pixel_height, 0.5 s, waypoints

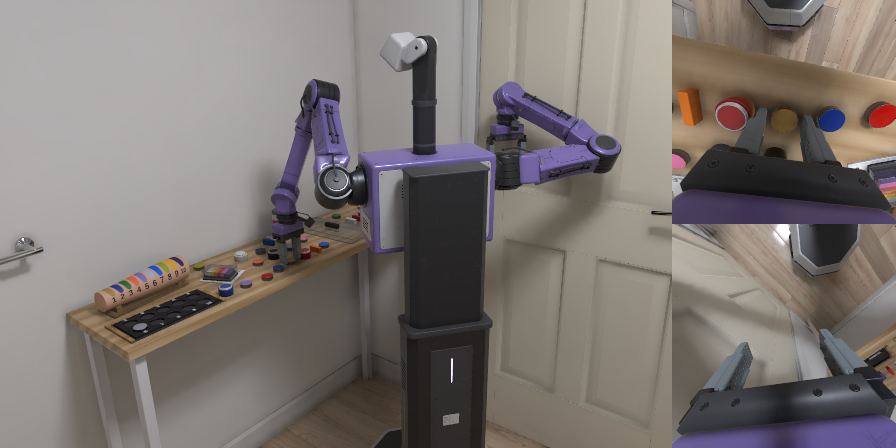R 529 477 1910, 0 100 0, -98 0 -19, 94. L -185 734 1799, 0 100 0, -67 0 -74, 48. Base. Camera 756, -2 33 94, 100 5 0

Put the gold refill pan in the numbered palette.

R505160279 L289257019500500500482 B500500500
